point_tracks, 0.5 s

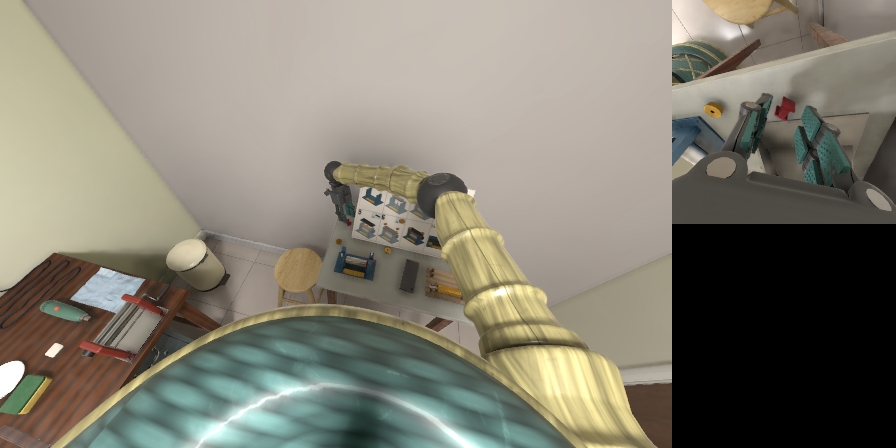R 51 -40 1066, 25 77 59, 71 -56 44, 41. Camera 864, 0 -62 -78
0: (339.8, 193.3, 0.995)
1: (341.2, 218.2, 1.052)
2: (350.0, 211.2, 1.079)

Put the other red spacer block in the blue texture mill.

0: (341.3, 197.9, 1.011)
1: (342.6, 222.3, 1.067)
2: (351.2, 215.4, 1.094)
